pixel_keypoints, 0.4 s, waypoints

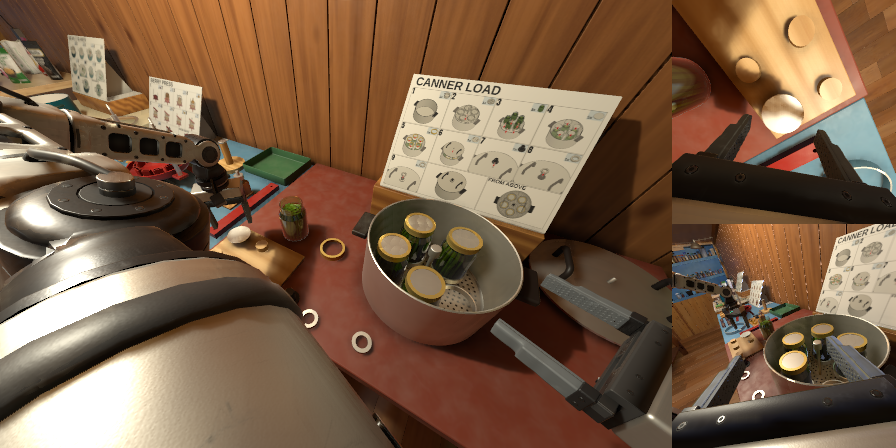R 240 101 273, -51 -47 72, 85 -37 37, 105. L -291 -8 628, 1 71 70, -97 18 -17, 81. Base. Head 49 45. Camera 519, 0 -71 -70

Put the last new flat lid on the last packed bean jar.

R855779501 L388463555384515548420505547 B500500500
